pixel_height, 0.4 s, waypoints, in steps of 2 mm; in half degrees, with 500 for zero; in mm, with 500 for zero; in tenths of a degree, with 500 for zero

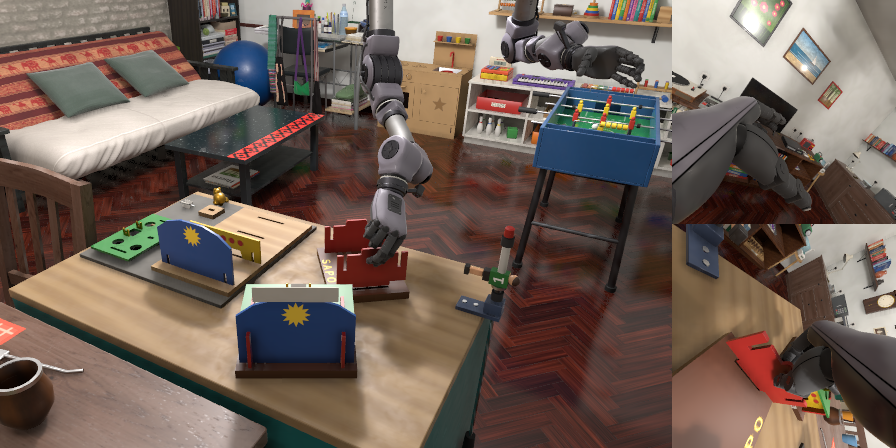R 90 570 949, -46 88 -11, 24 1 -97, 1, tips 15 39 125, 21 56 125, 5 55 126, -12 43 56, -28 40 50. L 618 230 1221, -25 18 -95, -93 21 29, 96, tips 15 12 123, 26 -105 124, 5 -106 125, -16 -106 122, -40 -102 103. Base. Camera 1443, 1 46 89, 100 -2 0

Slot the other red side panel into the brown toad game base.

R372257435500500500499t502516494i499493497m500491496r500500500l500499501 L608068606t500500500 B500500500
